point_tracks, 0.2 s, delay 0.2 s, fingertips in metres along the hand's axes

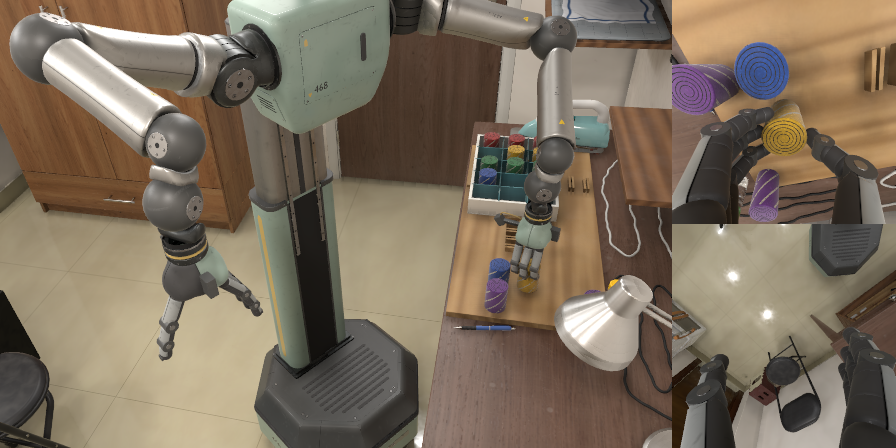R -196 154 953, 7 78 62, 76 -44 47, 126, tips 0 -75 145, 23 74 147, 0 74 147, -23 74 147. L 467 101 1489, 8 79 61, 56 -54 63, 45, tips 0 32 144, 23 -20 146, 0 -30 146, -23 -20 146. Base. Camera 1880, -7 -79 -61
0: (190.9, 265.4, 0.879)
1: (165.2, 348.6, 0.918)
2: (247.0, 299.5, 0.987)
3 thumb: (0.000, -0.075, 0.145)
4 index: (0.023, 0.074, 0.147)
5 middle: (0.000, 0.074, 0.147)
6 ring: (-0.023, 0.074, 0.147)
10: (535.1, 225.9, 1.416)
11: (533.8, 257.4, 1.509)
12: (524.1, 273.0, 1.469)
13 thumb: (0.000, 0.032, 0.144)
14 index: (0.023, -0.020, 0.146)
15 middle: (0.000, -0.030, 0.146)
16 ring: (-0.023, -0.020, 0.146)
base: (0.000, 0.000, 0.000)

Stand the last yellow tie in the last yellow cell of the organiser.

0: (190.7, 265.3, 0.879)
1: (165.0, 348.5, 0.918)
2: (246.8, 299.5, 0.987)
10: (538.2, 195.6, 1.379)
11: (535.8, 231.6, 1.468)
12: (527.8, 243.3, 1.437)
13 thumb: (0.000, 0.016, 0.140)
14 index: (0.023, -0.010, 0.143)
15 middle: (0.000, -0.023, 0.144)
16 ring: (-0.023, -0.011, 0.143)
